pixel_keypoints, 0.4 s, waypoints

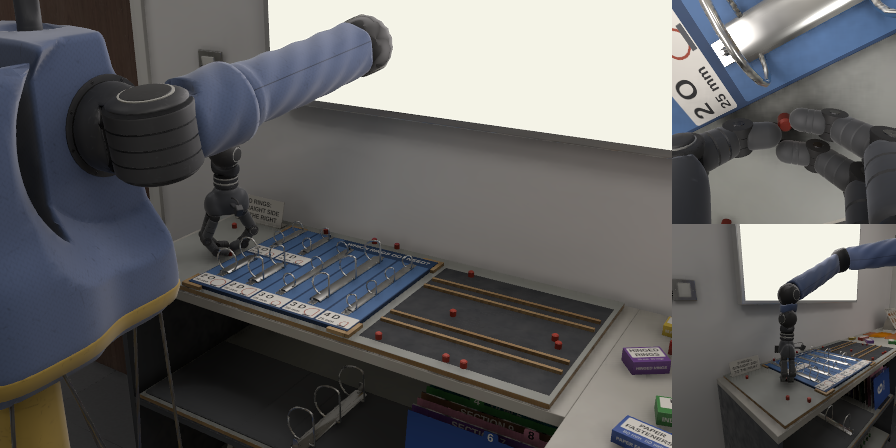R -270 68 2023, -2 90 43, -90 17 -40, 0, tips 0 -14 158, 15 14 161, -15 4 157. Base. Camera 1599, -1 -93 -36

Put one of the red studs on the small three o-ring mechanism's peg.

R392460496396525495392527497t500508496i500488495m500499500 B500500500
